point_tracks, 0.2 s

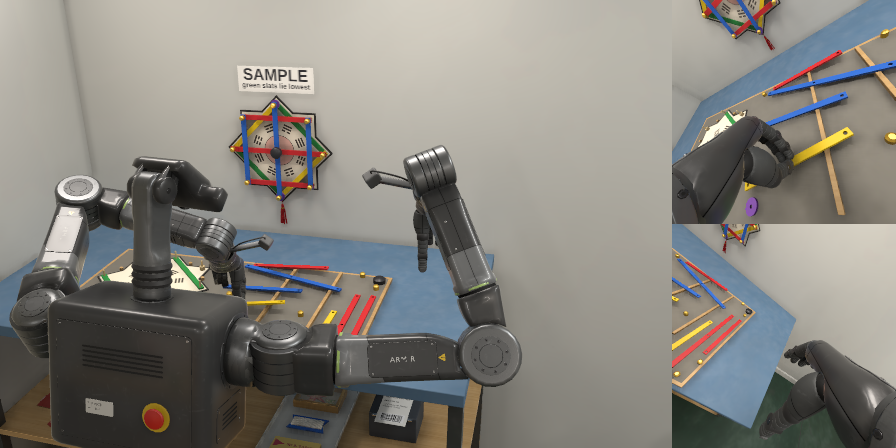R 171 52 1334, 2 92 39, 28 -38 88, 96, tips 15 -12 123, 21 106 124, 4 106 125, -13 107 122, -28 104 102. L -226 172 1668, 8 92 38, 7 37 -93, 0, tips 15 -40 123, 22 -52 124, 6 -55 125, -10 -41 59, -22 -41 53. Base. Camera 853, -3 -92 -39
0: (428.8, 190.5, 1.287)
1: (421.7, 264.6, 1.283)
2: (432.0, 238.6, 1.385)
3: (0.015, -0.012, 0.123)
4: (0.021, 0.106, 0.124)
5: (0.004, 0.106, 0.125)
6: (-0.013, 0.107, 0.122)
7: (-0.028, 0.104, 0.102)
10: (230.8, 249.9, 1.623)
11: (237.6, 298.9, 1.658)
12: (238.1, 294.9, 1.677)
13: (0.015, -0.040, 0.123)
14: (0.022, -0.052, 0.124)
15: (0.006, -0.055, 0.125)
16: (-0.010, -0.041, 0.059)
17: (-0.022, -0.041, 0.053)
base: (0.000, 0.000, 0.000)

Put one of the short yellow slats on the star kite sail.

0: (428.8, 190.6, 1.286)
1: (421.7, 264.7, 1.283)
2: (432.0, 238.5, 1.385)
10: (230.6, 246.2, 1.618)
11: (237.6, 295.3, 1.654)
12: (238.0, 291.4, 1.673)
13: (0.015, -0.044, 0.122)
15: (0.006, -0.051, 0.123)
16: (-0.010, -0.042, 0.058)
17: (-0.022, -0.041, 0.052)
